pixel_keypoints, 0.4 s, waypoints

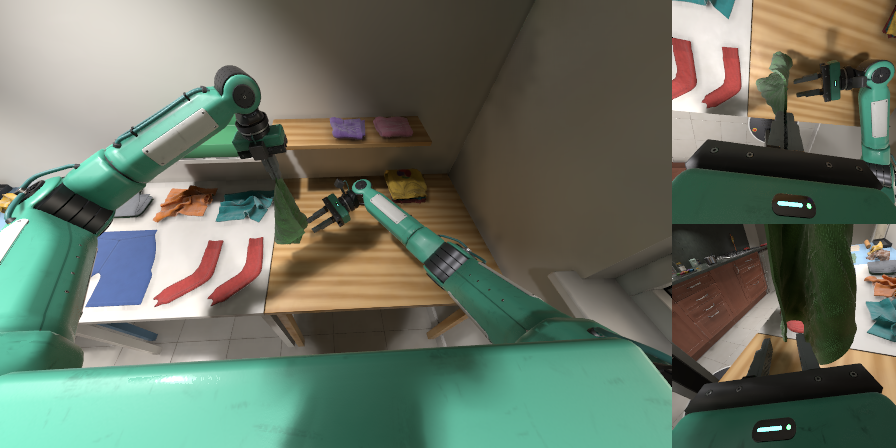R -80 2 774, -84 53 -5, -47 -69 54, 36. L -161 -133 597, 14 60 79, 99 -13 -8, 2. Base. Head -3 52. Camera 792, 0 -62 -79

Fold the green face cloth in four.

R497480497471515501466500494 L420362500442423501436425500
